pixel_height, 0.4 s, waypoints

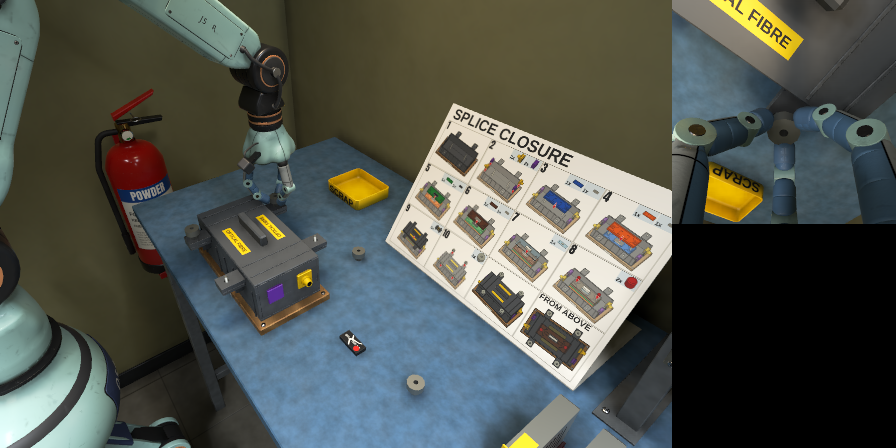R -132 470 725, 0 100 1, -67 -1 74, 19, tips 0 -18 146, 15 8 146, -15 9 146. Base. Camera 581, -1 60 80, 100 2 0

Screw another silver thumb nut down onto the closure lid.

R274194110499598501485t500512494i482492490m516490490 B500500500
